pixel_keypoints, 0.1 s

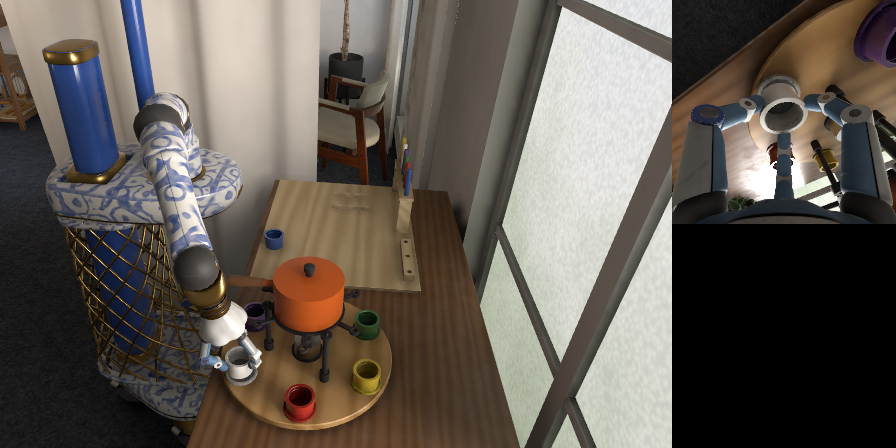R -194 266 991, 16 76 63, 88 -40 26, 50, tips 0 -33 146, 29 16 146, -28 16 146. Base. Camera 840, 5 -84 -54

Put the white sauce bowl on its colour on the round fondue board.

R386641504392706506417688502t500512496i483491494m515492494 B500500500
